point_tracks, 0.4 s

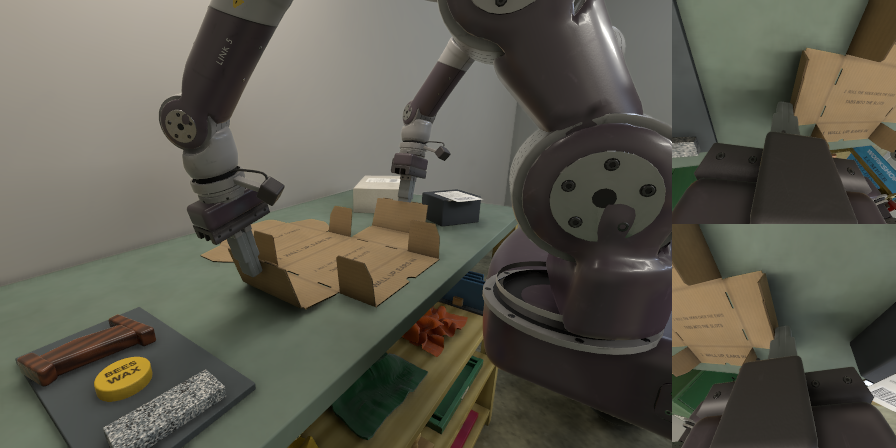R 172 -49 862, -14 98 11, 63 1 78, 0. L -131 64 521, 18 86 48, 62 -47 62, 0. Base. Camera 285, -2 -96 -30
0: (410.9, 156.2, 0.850)
1: (401.0, 203.5, 0.855)
2: (404.8, 203.9, 0.870)
10: (223.3, 194.4, 0.464)
11: (254.5, 261.3, 0.528)
12: (244.4, 268.5, 0.515)
base: (0.000, 0.000, 0.000)

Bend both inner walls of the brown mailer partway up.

0: (406.1, 156.4, 0.833)
1: (396.8, 204.8, 0.840)
2: (400.8, 205.0, 0.856)
10: (238.0, 190.4, 0.481)
11: (265.3, 256.7, 0.543)
12: (255.6, 263.3, 0.530)
